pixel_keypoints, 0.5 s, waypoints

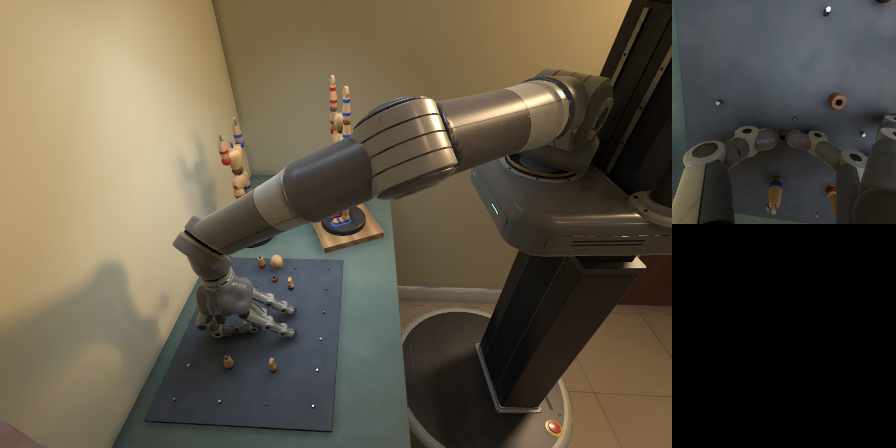R -225 247 786, 4 77 63, 99 -10 7, 9, tips 0 -19 159, 30 124 157, 0 13 161, -30 123 158. Base. Camera 692, -4 -77 -63

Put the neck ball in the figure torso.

R390608498398658499407657498t500504498i500493506m500494497r500494505 B500500500
